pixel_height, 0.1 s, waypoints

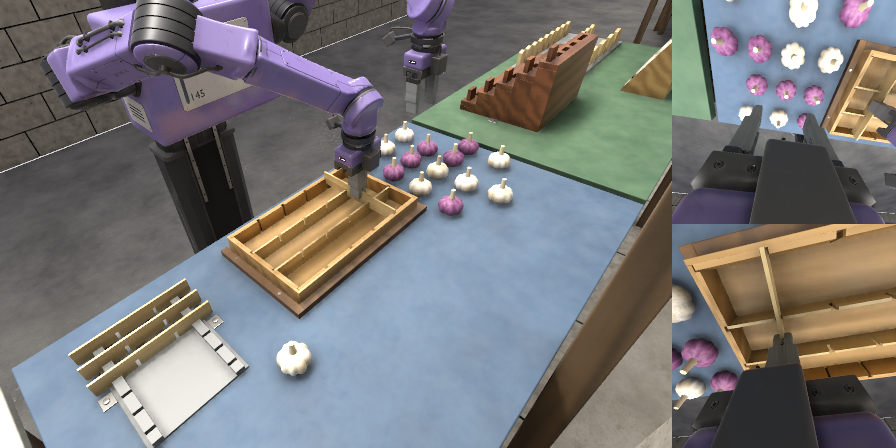R 21 532 715, -2 100 3, -69 0 -72, 3. L 178 409 883, 0 100 0, -69 0 -72, 60. Base. Camera 582, -3 66 75, 100 5 0

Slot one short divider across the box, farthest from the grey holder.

R357193039498500497497 L420102173500502500500 B500500500
